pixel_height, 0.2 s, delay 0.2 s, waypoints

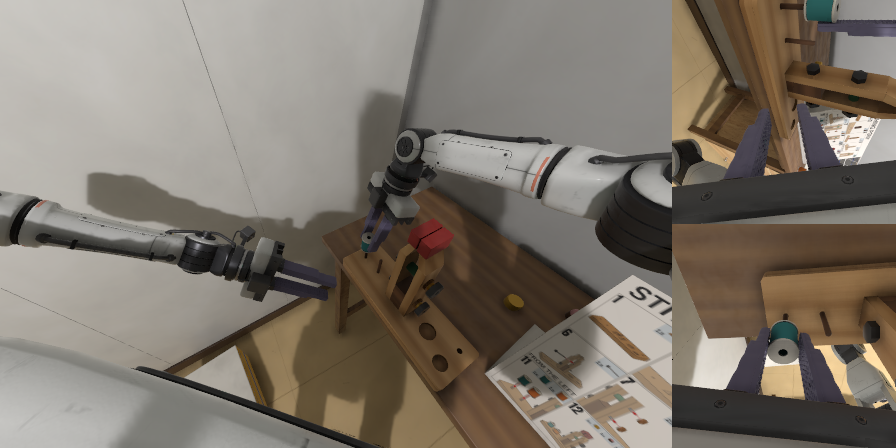R 86 460 370, -24 97 -8, 32 0 -95, 35. L -21 460 238, 90 44 -4, 44 -86 25, 33. Base. Head 15 47. Camera 562, 0 73 68, 100 0 0

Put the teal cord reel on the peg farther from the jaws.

R368242091500500501490 L325287102501499499500 B500500500 E500500
